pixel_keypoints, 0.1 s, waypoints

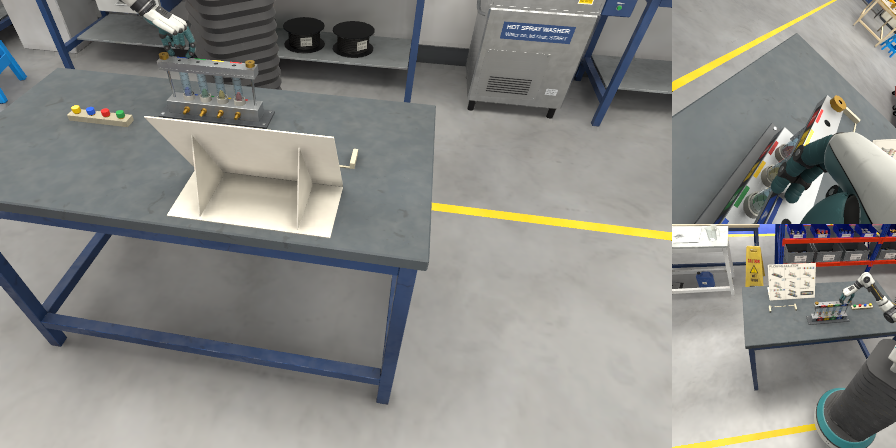R -468 -515 1369, -1 70 71, 100 5 -4, 36, tips 17 22 124, 24 73 125, 7 73 125, -10 40 66, -22 39 60. Base. Camera 1663, 1 -70 -71

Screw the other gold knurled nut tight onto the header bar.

R333184491336247492351248492t499500500m500500500r500500499l500500500 B500500500
